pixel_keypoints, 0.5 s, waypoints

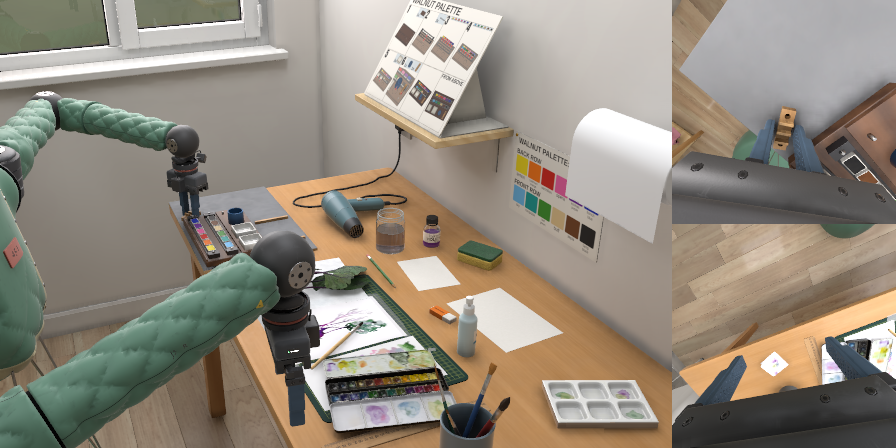R -68 241 1052, 2 90 43, -24 -41 88, 110. L -406 -33 2031, 2 91 42, 83 22 -51, 27. Base. Camera 857, -2 -90 -43

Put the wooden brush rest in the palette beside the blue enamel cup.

R449641500461789500445707500 L350419500357481503352478496 B500500500
